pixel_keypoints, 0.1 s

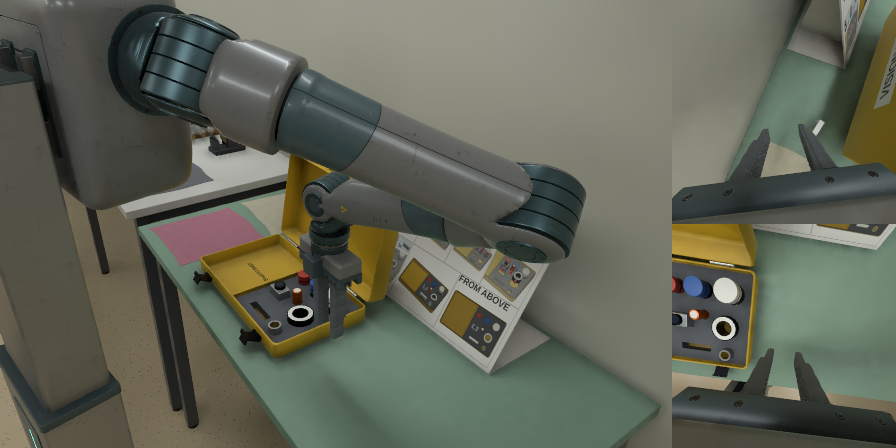R -12 185 982, -1 88 47, 56 39 -73, 38. L 8 -109 1502, 28 91 31, -44 41 -80, 53. Base. Camera 743, 1 -88 -47

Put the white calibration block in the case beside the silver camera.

R506570481496641483513666482 L485387510490452506504442499
